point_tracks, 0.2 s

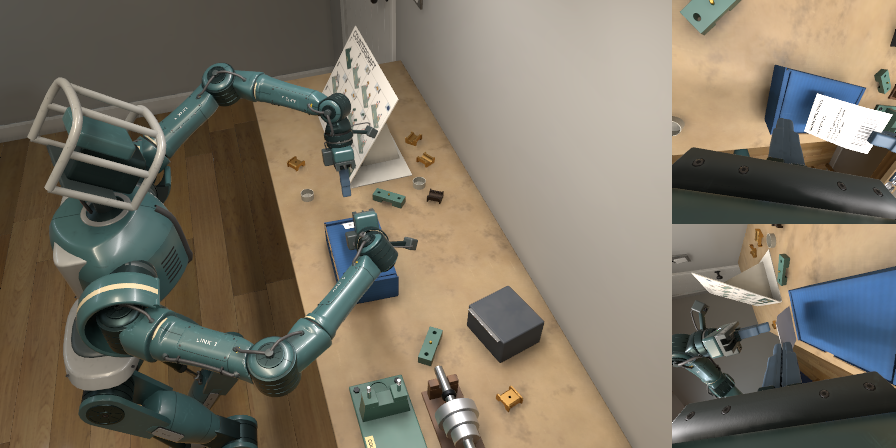R 55 4 1470, -13 -26 96, 15 95 28, 0. L 25 -81 1597, 13 91 40, 15 38 -91, 0. Base. Camera 1203, -7 -72 -69
0: (369.0, 239.8, 1.355)
1: (358.6, 220.6, 1.468)
2: (359.9, 229.1, 1.473)
10: (338.9, 143.6, 1.549)
11: (346.0, 191.6, 1.588)
12: (344.7, 188.9, 1.606)
base: (0.000, 0.000, 0.000)

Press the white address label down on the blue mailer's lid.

0: (367.1, 246.2, 1.372)
1: (357.4, 226.6, 1.484)
2: (358.7, 235.1, 1.489)
10: (339.4, 144.8, 1.547)
11: (346.6, 192.8, 1.586)
12: (345.2, 190.1, 1.605)
